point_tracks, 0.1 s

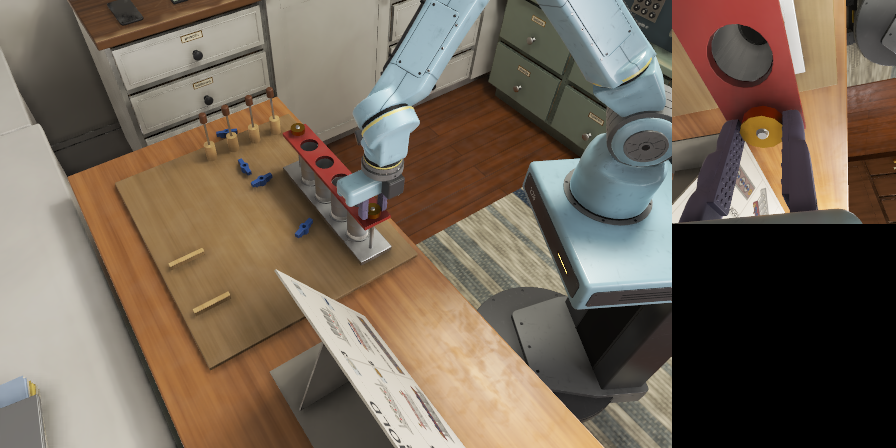R 77 -35 952, 1 64 76, 85 -41 33, 29. Camera 1703, -2 -65 -76
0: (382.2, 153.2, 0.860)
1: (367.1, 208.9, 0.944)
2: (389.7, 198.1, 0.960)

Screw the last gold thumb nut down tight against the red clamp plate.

0: (382.9, 154.0, 0.859)
1: (369.2, 207.8, 0.946)
2: (389.0, 200.4, 0.956)
